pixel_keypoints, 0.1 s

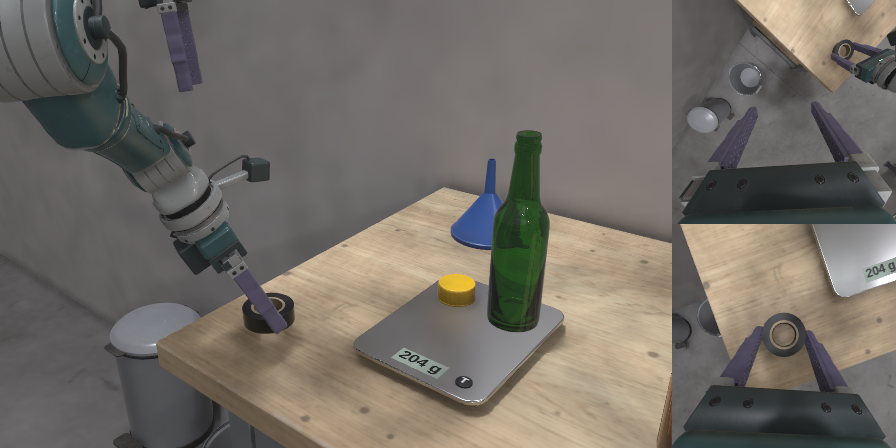R -84 99 772, 43 73 54, 42 37 -83, 60. L -199 -198 878, 15 94 31, 6 31 -95, 80. Camera 446, -4 -91 -41

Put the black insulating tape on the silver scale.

R416487483460580476477623482
